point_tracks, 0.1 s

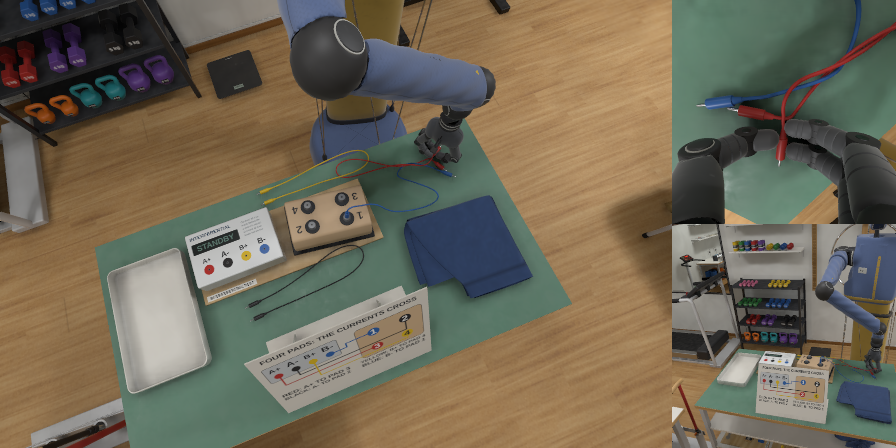R 321 -229 1157, 3 29 96, -81 -55 19, 6, tips 0 -17 158, 15 10 160, -15 13 160. Base. Camera 1047, -3 -30 -95
0: (442.7, 133.5, 1.042)
1: (436.6, 155.2, 1.154)
2: (429.6, 151.1, 1.159)
3: (0.000, -0.017, 0.158)
4: (0.015, 0.010, 0.160)
5: (-0.015, 0.013, 0.160)
base: (0.000, 0.000, 0.000)

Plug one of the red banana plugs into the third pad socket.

0: (442.7, 134.1, 1.045)
1: (436.5, 155.6, 1.157)
2: (429.7, 151.6, 1.162)
3: (0.000, -0.018, 0.159)
4: (0.015, 0.006, 0.160)
5: (-0.015, 0.014, 0.161)
